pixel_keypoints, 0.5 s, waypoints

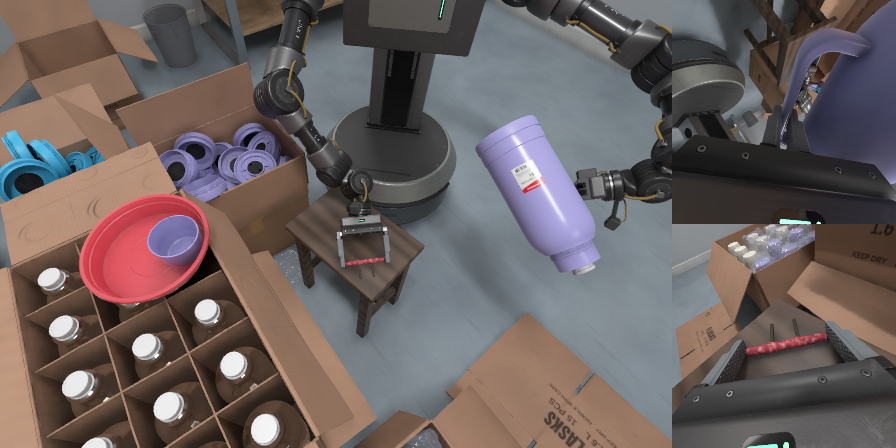R 78 99 975, 10 99 -13, -99 10 -5, 110. L 490 -67 867, -86 11 50, -50 3 -87, 9. Camera 1277, -1 -56 -83

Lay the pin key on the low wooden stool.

R523474480552536480504544480 L764443498703455502703456493
